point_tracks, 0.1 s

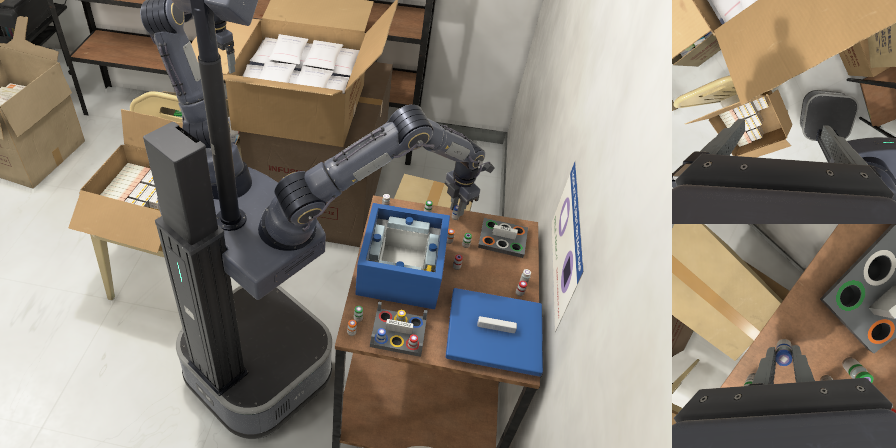R 382 -47 2009, -3 70 72, 50 63 -59, 23. L -383 -537 2112, -2 70 71, 71 52 -48, 110. Base. Camera 1436, 2 -70 -72
0: (462.7, 179.8, 1.923)
1: (452.1, 204.0, 2.022)
2: (460.4, 212.3, 1.997)
10: (215.3, 27.5, 2.027)
11: (231.7, 68.6, 2.081)
12: (207.3, 53.2, 2.144)
base: (0.000, 0.000, 0.000)

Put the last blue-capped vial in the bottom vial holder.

0: (463.8, 173.1, 1.895)
1: (453.8, 198.8, 1.992)
2: (460.7, 205.6, 1.971)
10: (215.2, 27.5, 2.026)
11: (231.7, 68.6, 2.081)
12: (207.3, 53.2, 2.144)
